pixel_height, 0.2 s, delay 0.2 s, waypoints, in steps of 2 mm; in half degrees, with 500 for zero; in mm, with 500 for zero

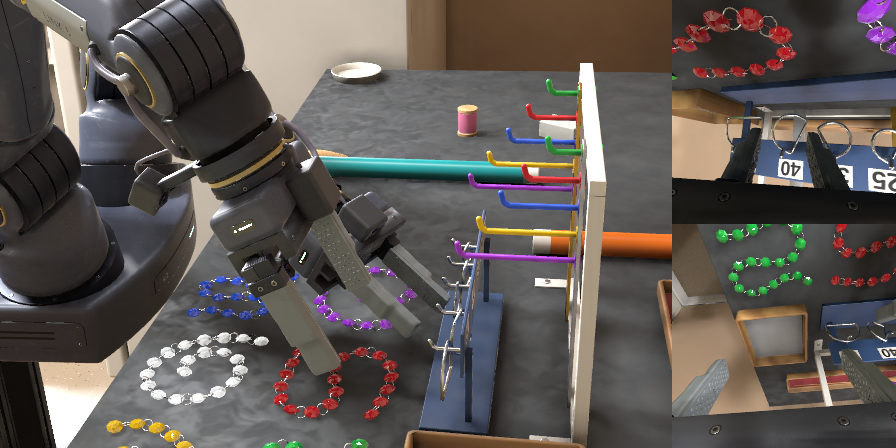R -17 381 645, 44 89 -9, 21 0 98, 110. L 56 476 803, 68 52 -52, 60 0 80, 43. Camera 1395, -2 43 90, 100 5 0

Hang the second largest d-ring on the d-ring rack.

R337309507499499500500 L372247473500499500553
